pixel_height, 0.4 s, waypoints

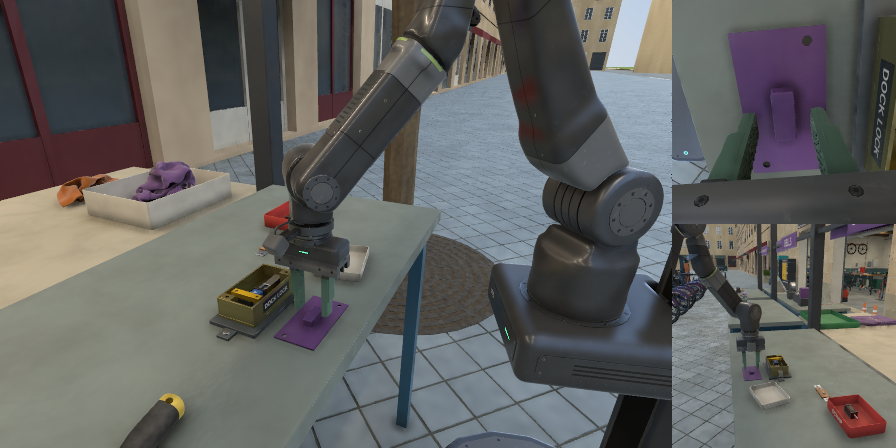R -37 370 552, 0 100 0, -90 0 43, 40. Base. Camera 404, 0 38 93, 100 0 0

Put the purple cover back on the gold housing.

R312312017500500500500 B500500500
